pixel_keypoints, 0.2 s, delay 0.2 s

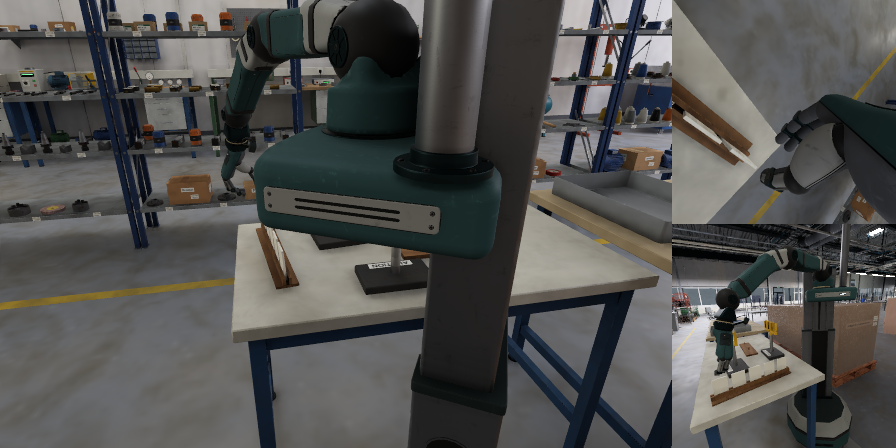R -269 -114 1248, 45 56 70, -84 53 11, 36, tips 15 21 125, 21 72 126, 4 72 125. Base. Camera 552, -1 -92 -39

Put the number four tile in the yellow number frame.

R389421511422450510405467511t500500500i500500500 B500500500
